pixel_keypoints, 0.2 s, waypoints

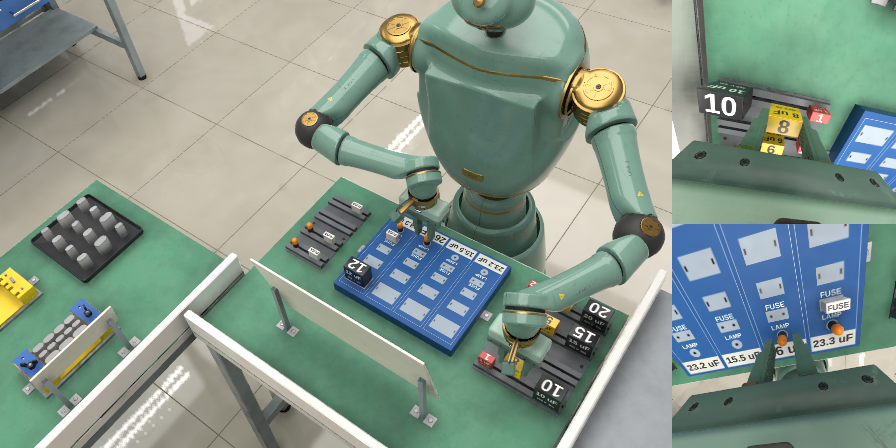R 216 21 1597, 13 63 76, -79 -41 47, 25. L 366 286 1349, 12 63 77, -78 -42 46, 41. Base. Camera 1333, -12 -63 -76

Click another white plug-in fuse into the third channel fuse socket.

R576445495586500495570490495 L667633499651670498673687501
